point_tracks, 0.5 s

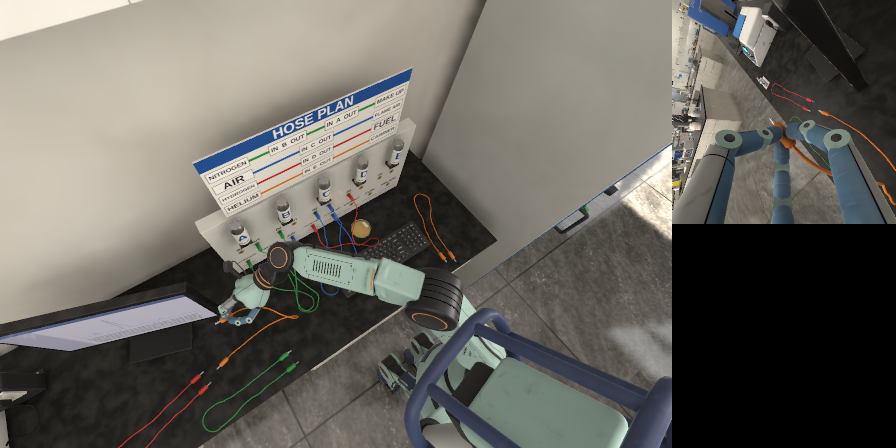R -288 244 816, -68 66 31, 49 10 86, 9, tips 0 -11 143, 12 5 144, -13 5 144. Base. Camera 1216, 1 -46 -89
0: (254.2, 287.3, 0.778)
1: (223.2, 314.9, 0.803)
2: (231.8, 313.2, 0.828)
3: (0.000, -0.011, 0.143)
4: (0.012, 0.005, 0.144)
5: (-0.013, 0.005, 0.144)
base: (0.000, 0.000, 0.000)

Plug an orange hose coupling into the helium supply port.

0: (254.7, 265.1, 0.689)
1: (215.4, 293.0, 0.710)
2: (222.0, 293.0, 0.728)
3: (0.000, -0.009, 0.142)
4: (-0.003, 0.003, 0.137)
5: (0.002, 0.003, 0.137)
